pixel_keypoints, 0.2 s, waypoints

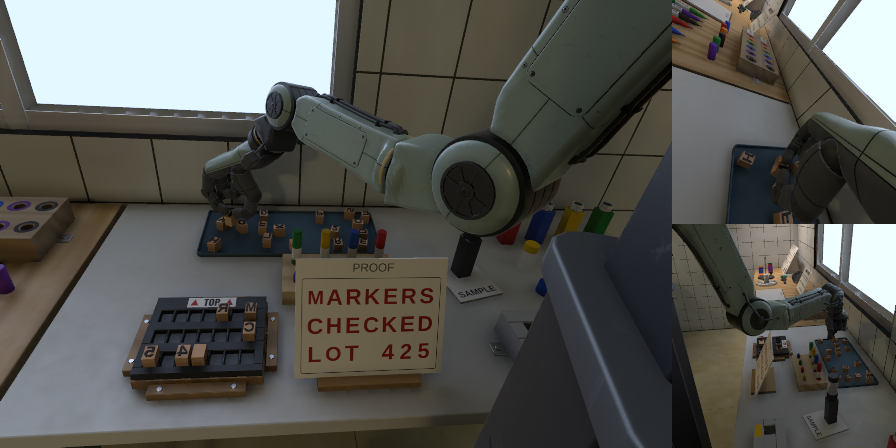R -200 -16 783, -8 84 53, -88 -31 36, 2, tips 22 41 129, 24 70 131, 8 54 76, -13 52 68. Base. Camera 470, 8 -84 -54

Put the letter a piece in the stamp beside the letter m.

R403400507409488506403483507t501508497i501493497m500500500r500499501 B500500500
